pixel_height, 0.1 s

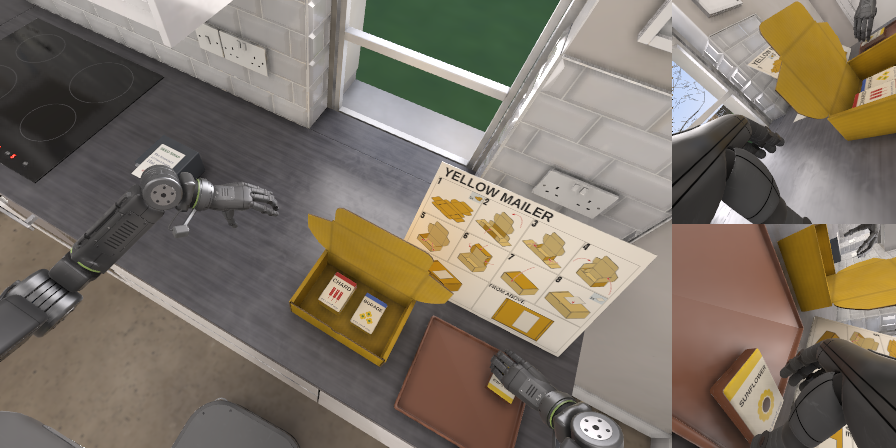R 410 804 106, 30 87 40, -80 0 60, 60, tips 13 3 105, 17 76 106, 3 75 105, -10 76 102, -23 74 92. L -143 709 414, 34 94 7, -92 34 -18, 81, tips 13 10 103, 18 -88 105, 4 -89 105, -10 -90 102, -24 -88 85. Base. Camera 844, 5 87 49, 100 -5 0

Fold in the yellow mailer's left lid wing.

R506376021500500500490t500505500i500494499m500495500r500493500l500495500 L253217136t500500500i500499499m500500499r500500500l500500500 B500500500
